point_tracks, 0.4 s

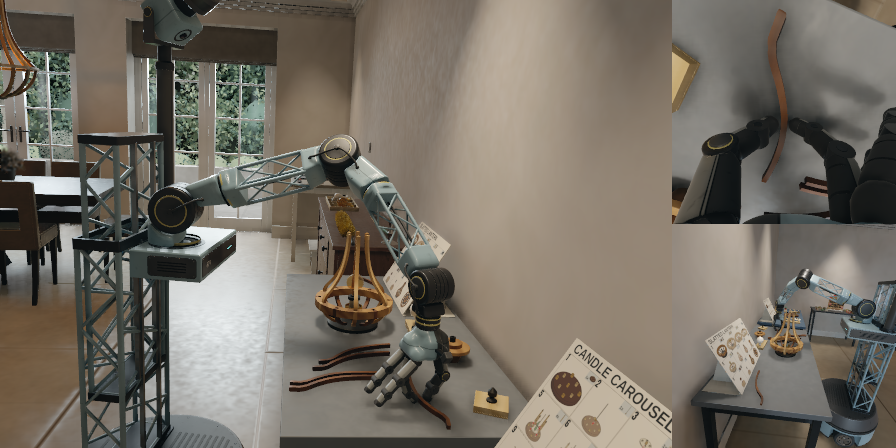R 208 416 1298, -6 98 20, -94 1 -33, 13, tips 0 -19 176, 30 125 157, 0 17 178, -30 125 157. Base. Camera 674, 5 -98 -20
0: (424.2, 346.9, 1.274)
1: (425.8, 391.5, 1.304)
2: (413.7, 393.1, 1.293)
3: (0.000, -0.019, 0.176)
4: (0.030, 0.125, 0.157)
5: (0.000, 0.017, 0.178)
6: (-0.030, 0.125, 0.157)
base: (0.000, 0.000, 0.000)

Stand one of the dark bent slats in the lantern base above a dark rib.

0: (423.8, 348.1, 1.274)
1: (423.0, 393.0, 1.302)
2: (415.7, 394.0, 1.295)
3: (0.000, -0.012, 0.174)
4: (0.030, 0.121, 0.160)
5: (0.000, 0.005, 0.175)
6: (-0.030, 0.121, 0.160)
